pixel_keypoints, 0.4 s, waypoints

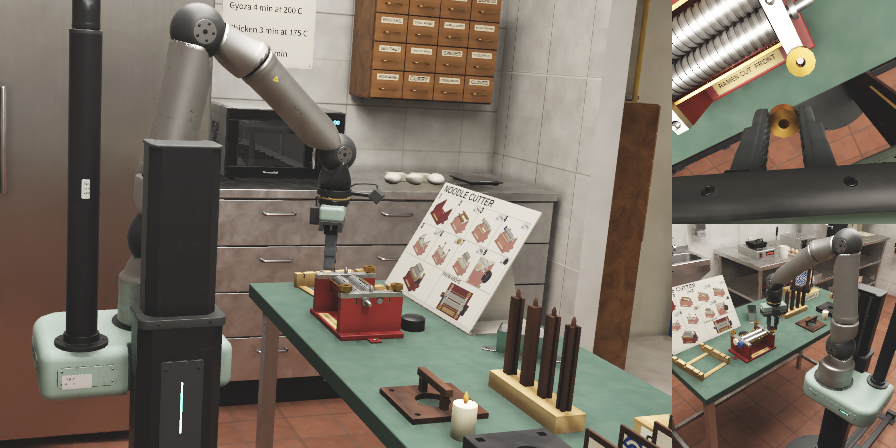R -13 77 1794, -7 98 18, -6 18 -98, 23. Camera 1407, 7 -98 -18

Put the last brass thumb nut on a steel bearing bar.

R489454550484536543486539557
